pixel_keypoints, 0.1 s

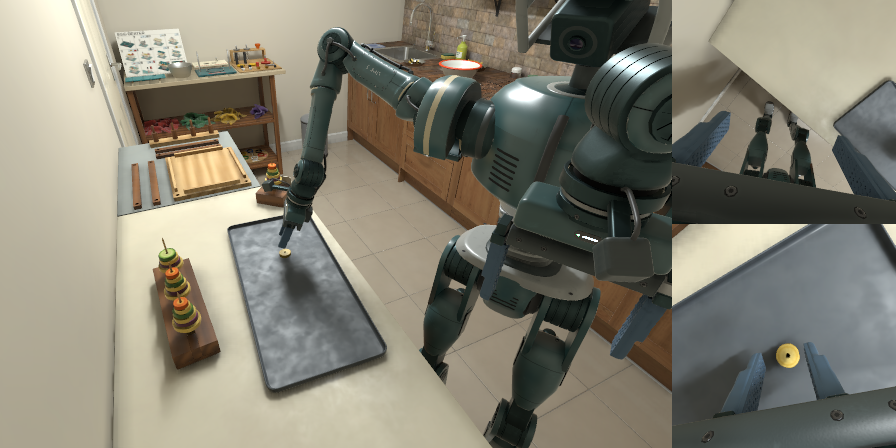R -143 38 1035, -37 77 51, -8 -57 81, 43. L 211 87 375, 0 82 57, -80 -35 49, 110. Base. Camera 690, 0 -82 -57

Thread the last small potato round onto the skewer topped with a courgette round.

R461474510 L760477500
